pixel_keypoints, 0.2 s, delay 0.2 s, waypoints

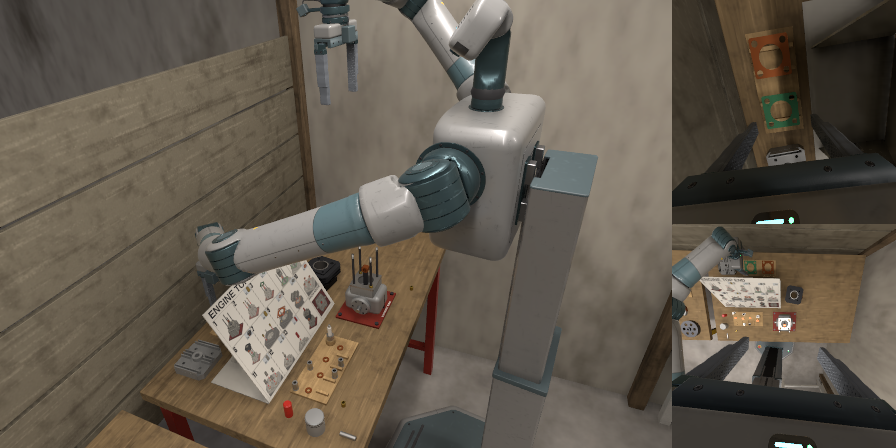R 10 -338 1117, 6 86 50, 52 -46 72, 128. L -339 258 1354, 6 86 50, 91 16 -38, 98. Base. Camera 977, -6 -86 -50

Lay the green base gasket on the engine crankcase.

R500229500487314500517294500 L386590514409642514378628513
